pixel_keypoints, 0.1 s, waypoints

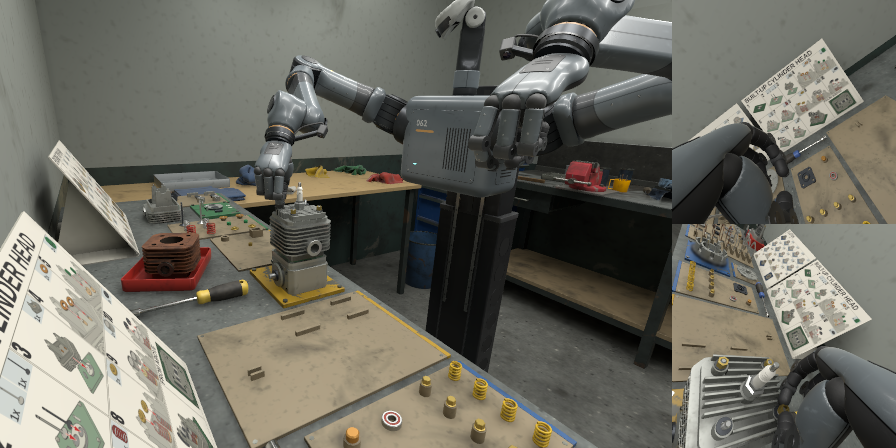R -122 -40 793, -4 95 31, -17 30 -94, 0, tips 17 35 107, 25 55 109, 6 45 64, -14 43 57. L 201 -63 441, -3 96 29, 77 -16 62, 6, tips 17 -30 108, 25 -62 109, 6 -44 75, -13 -40 66. Base. Camera 379, 4 -95 -29

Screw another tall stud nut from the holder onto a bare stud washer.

R442387503446469500440472503t502503498i499494497m500500500r500500500 L683256501671417504660419497t500499499i500501500m500501500r500500499 B500500500
